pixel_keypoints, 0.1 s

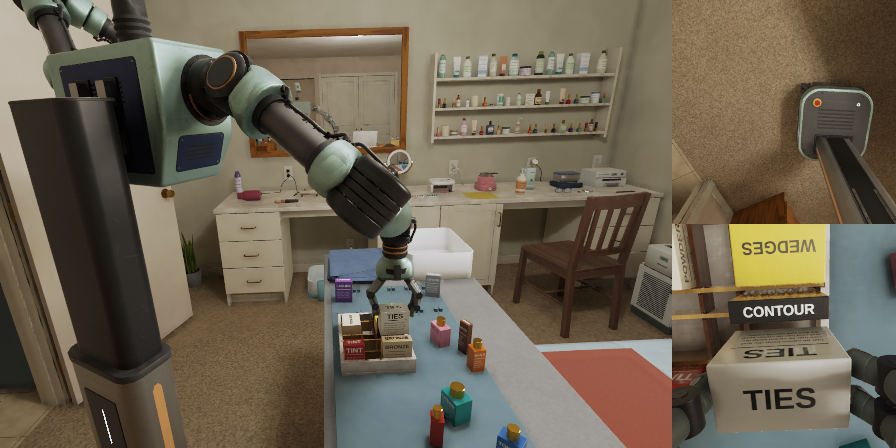R 146 214 904, 4 95 30, 100 -4 2, 68, tips 0 -44 145, 12 40 146, -12 40 146. L -526 -266 1194, 3 95 30, 89 11 -45, 126, tips 0 75 145, 12 -74 147, -12 -74 147. Base. Camera 633, -3 -95 -30

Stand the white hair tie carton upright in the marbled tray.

R557574509542639509571637508t500510499i500492499m500492499 L335322500357379500327378500 B500500500
